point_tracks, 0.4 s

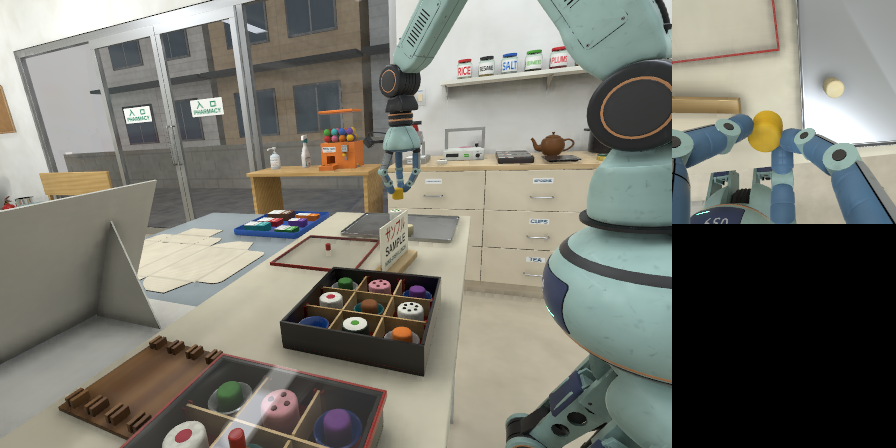R 170 -97 884, 8 96 27, 86 -20 47, 15, tips 0 -36 146, 6 1 148, -6 2 147. Base. Camera 320, -7 -96 -27
0: (400.2, 137.2, 0.851)
1: (396.1, 186.3, 0.875)
2: (406.7, 184.2, 0.892)
3: (0.000, -0.036, 0.146)
4: (0.006, 0.001, 0.148)
5: (-0.006, 0.002, 0.147)
base: (0.000, 0.000, 0.000)

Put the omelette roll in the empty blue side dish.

0: (387.3, 139.9, 0.765)
1: (383.1, 194.3, 0.789)
2: (395.0, 191.9, 0.806)
3: (0.000, -0.028, 0.145)
4: (-0.008, -0.005, 0.139)
5: (0.008, -0.004, 0.139)
